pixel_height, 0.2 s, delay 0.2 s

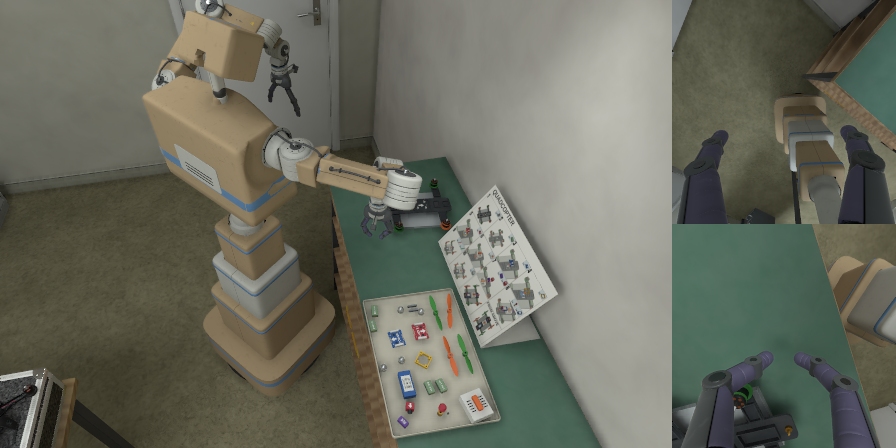R 122 1218 1015, 0 100 0, -96 0 28, 23, tips 0 -20 146, 0 19 147. L -214 1013 1494, 0 100 0, 77 0 -64, 126, tips 0 75 146, 0 -74 147. Base. Camera 1293, -1 75 66, 100 1 0

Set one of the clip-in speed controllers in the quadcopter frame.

R379259061499485500501t500500500i500500500 L283105280500500500500 B500500500
